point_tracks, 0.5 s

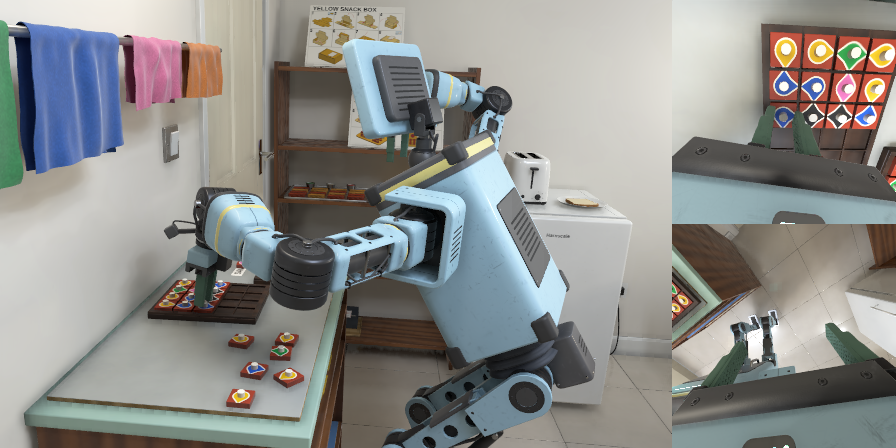R 186 -208 1738, -3 96 27, 43 -23 87, 110. L -279 155 1207, -20 93 30, 25 -25 94, 25. Base. Camera 1392, 3 -96 -27
0: (398.7, 114.6, 1.705)
1: (388.7, 157.4, 1.681)
2: (403.3, 152.0, 1.794)
10: (210.3, 244.0, 1.171)
11: (207.6, 292.5, 1.229)
12: (197.4, 300.4, 1.186)
base: (0.000, 0.000, 0.000)

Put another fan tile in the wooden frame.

0: (398.7, 114.6, 1.706)
1: (388.7, 157.4, 1.681)
2: (403.3, 152.1, 1.794)
10: (223.3, 247.3, 1.084)
11: (223.8, 300.3, 1.140)
12: (213.3, 309.2, 1.098)
